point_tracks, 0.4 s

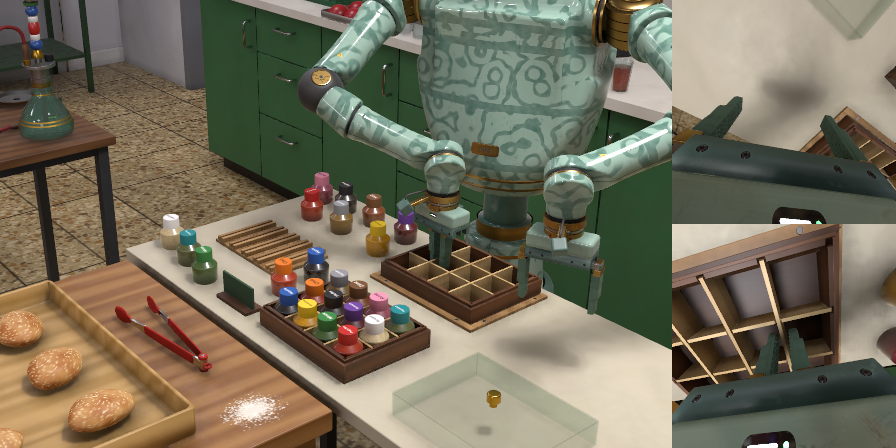R 209 73 1984, 0 91 42, -62 -33 71, 16. L 373 124 1667, 0 91 41, -86 -20 46, 110. Base. Camera 916, 0 -91 -41
0: (441.2, 204.5, 1.933)
1: (445.0, 262.3, 1.971)
2: (432.6, 256.0, 1.997)
10: (562.5, 231.8, 1.618)
11: (519.5, 287.4, 1.697)
12: (594.1, 305.6, 1.637)
base: (0.000, 0.000, 0.000)

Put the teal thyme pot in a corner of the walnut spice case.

0: (440.9, 187.0, 1.918)
1: (451.5, 248.9, 1.942)
2: (425.8, 236.3, 1.995)
10: (562.6, 231.7, 1.618)
11: (519.5, 287.3, 1.697)
12: (594.0, 305.5, 1.637)
